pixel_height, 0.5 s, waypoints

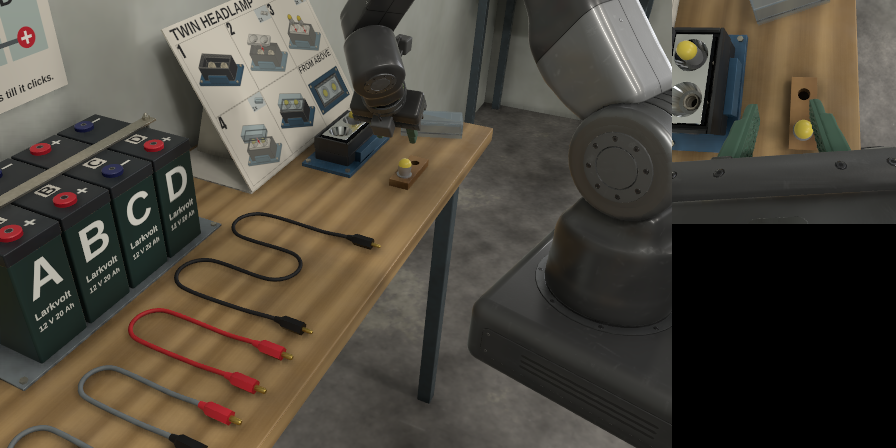R 105 497 1020, 22 77 60, 93 0 -35, 48. Base. Camera 585, 0 56 83, 100 0 0

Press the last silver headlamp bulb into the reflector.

R404143080500500500500 B500500500
